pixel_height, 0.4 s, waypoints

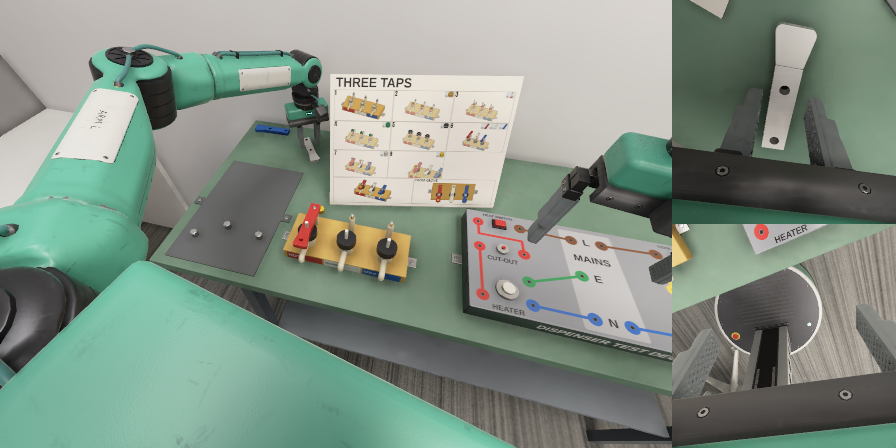R 285 260 166, 0 100 0, 90 0 -43, 110. L -80 517 711, 0 100 -1, -95 0 -32, 35. Base. Head 25 52. Camera 548, 0 79 61, 100 0 0

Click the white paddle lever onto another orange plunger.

R597249288 L310147011500500500500 B500500500
